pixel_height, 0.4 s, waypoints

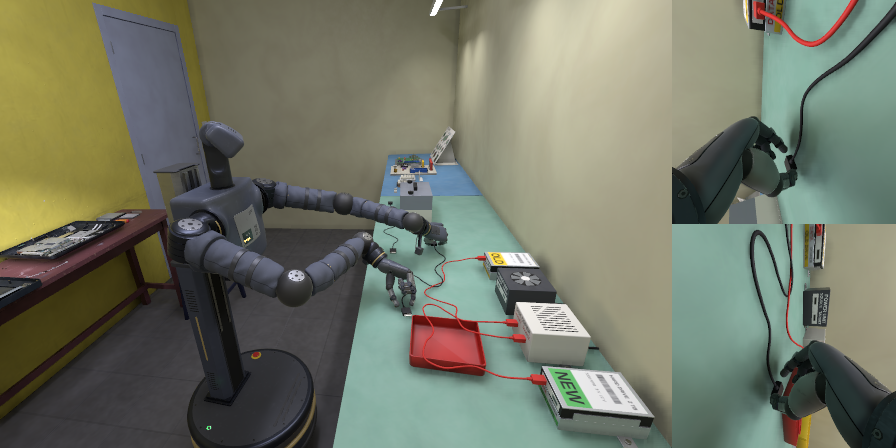R 169 607 855, 4 70 -72, 100 0 6, 16, tips 15 25 125, 15 68 126, 6 43 74, -10 41 66, -21 39 59. L 368 607 1247, 7 69 72, -99 0 11, 16, tips 15 -25 124, 15 -69 126, 7 -44 75, -10 -40 66, -21 -39 59. Base. Camera 627, -2 37 93, 100 6 0

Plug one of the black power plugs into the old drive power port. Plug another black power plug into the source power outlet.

R403291054500500500499t500500500i500500500m500500499r500501500l500500500 L434235053500500500499t500500500i500501499m500500500r500500500l500500500 B500500500
